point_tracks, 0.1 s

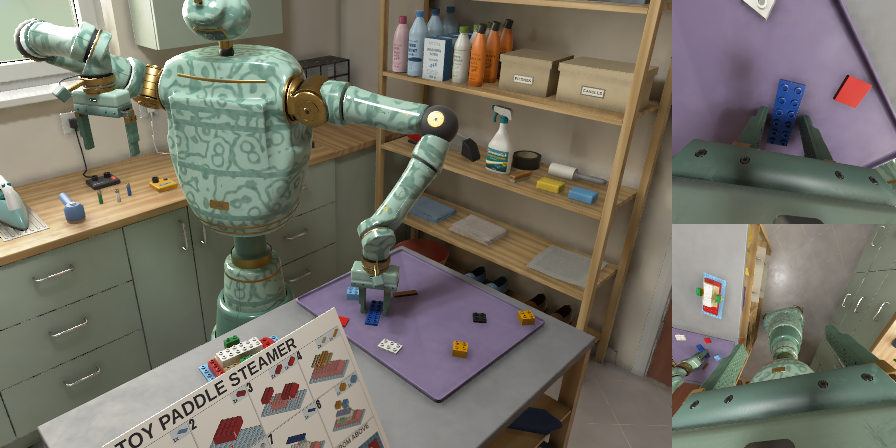R -483 -167 1206, 1 89 46, -94 -15 31, 110. L 95 211 1391, 1 89 45, -97 -10 20, 46. Base. Camera 838, -1 -89 -45
0: (99.1, 89.6, 1.152)
1: (135.4, 148.6, 1.186)
2: (86.2, 142.1, 1.227)
10: (374.6, 266.5, 1.336)
11: (360.3, 306.3, 1.397)
12: (386.5, 309.7, 1.384)
base: (0.000, 0.000, 0.000)

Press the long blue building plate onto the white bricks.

0: (99.1, 89.6, 1.152)
1: (135.4, 148.6, 1.186)
2: (86.2, 142.2, 1.227)
10: (374.6, 266.6, 1.336)
11: (360.4, 306.4, 1.397)
12: (386.5, 309.8, 1.384)
